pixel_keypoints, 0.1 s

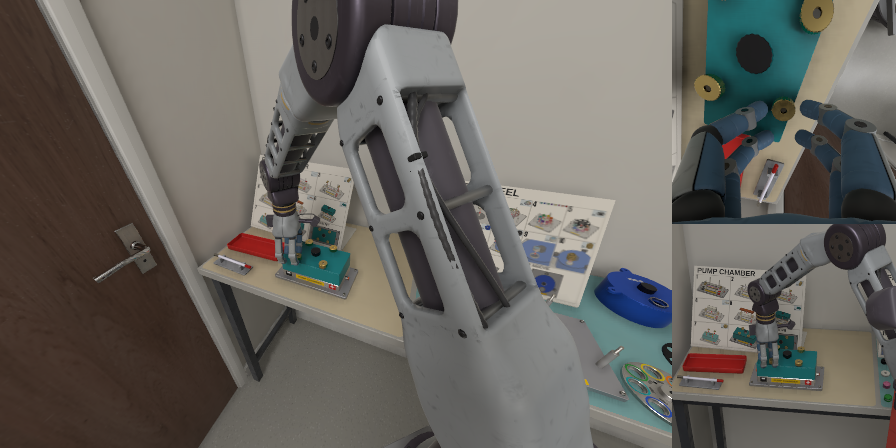R -132 92 672, 0 84 55, -5 55 -84, 33, tips 18 -24 146, 18 25 146, -18 20 146, -18 -20 146. Base. Head -18 33. Camera 541, 0 -84 -54

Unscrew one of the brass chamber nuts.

R452491512461536501452548521t500502500i500499501m500500500r500500500 B500500500 E501500
